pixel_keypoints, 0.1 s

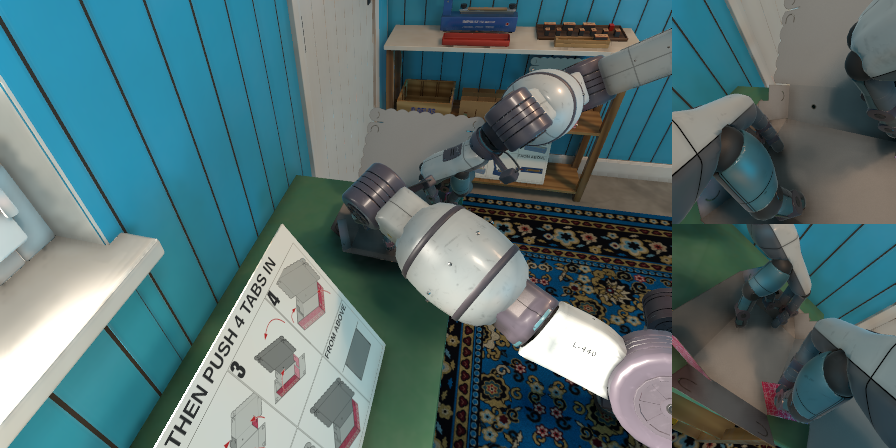R 232 -43 894, 17 61 77, -94 -14 32, 0, tips 21 49 152, 25 64 155, 9 55 80. L 94 18 904, 28 64 72, 43 58 -69, 42, tips 24 -15 153, 21 -100 155, 9 -54 93. Base. Camera 1391, -8 -73 -68

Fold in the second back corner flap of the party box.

R601436491606488497597487497t504526489i505473488m500500500 L530465514548530514536508509t499497500i500502501m500500500
